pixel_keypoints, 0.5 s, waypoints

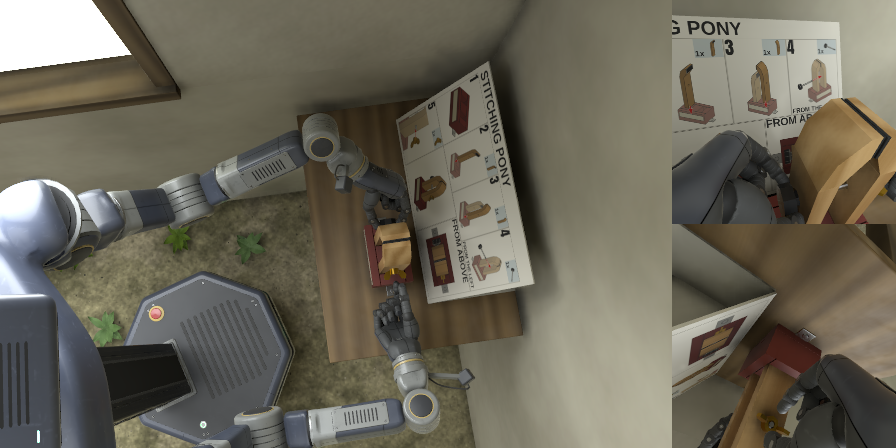R 125 129 1221, -12 -99 -4, -17 -2 99, 10, tips 16 29 124, 15 65 126, 7 43 74, -10 41 66, -21 39 59. L 105 -3 1236, 9 77 64, -99 13 -2, 16, tips 14 -25 124, 15 -68 125, 6 -45 63, -10 -43 56, -22 -42 51. Base. Camera 2169, 0 -18 -98

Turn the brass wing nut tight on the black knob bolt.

R582682492556599503569591496t500500500i500499499m500500499r500500499l500500499 L548423500545497500556494500t501481495i503519494m500500500r500500500l501501501 B500501500
